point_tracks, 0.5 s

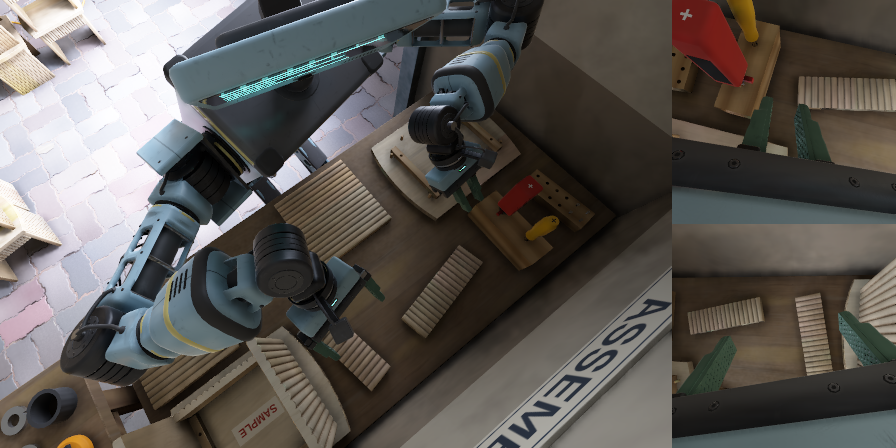R 32 165 562, 47 57 67, -63 75 -19, 110. L 295 -51 735, 55 63 55, -74 68 -3, 25. Base. Camera 880, -6 -33 -94
0: (317.4, 290.2, 0.481)
1: (378.0, 291.2, 0.574)
2: (329.3, 354.4, 0.549)
10: (450.5, 159.4, 0.669)
11: (463.3, 206.6, 0.735)
12: (478.3, 192.6, 0.736)
base: (0.000, 0.000, 0.000)

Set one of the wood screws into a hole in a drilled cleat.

0: (317.3, 290.2, 0.481)
1: (377.9, 291.2, 0.574)
2: (329.1, 354.4, 0.549)
10: (464.5, 155.9, 0.634)
11: (475.7, 204.1, 0.704)
12: (490.2, 191.4, 0.703)
